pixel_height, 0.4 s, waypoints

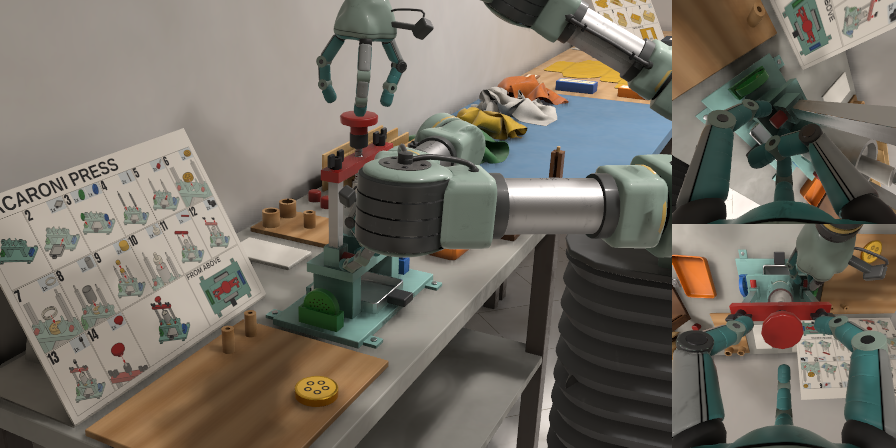R 34 287 1227, -8 100 -1, -86 -7 -51, 77, tips 0 -47 147, 40 23 146, -41 24 146. L 19 499 1156, -55 77 32, -67 -64 38, 36, tips 0 -29 102, 22 -12 147, -22 -12 147. Base. Camera 620, 0 37 93, 100 0 0

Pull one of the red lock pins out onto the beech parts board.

R358098334500500500501t500500500i500500500m500500500 L348250120500500500496t500500500i495502501m505502501 B500500500
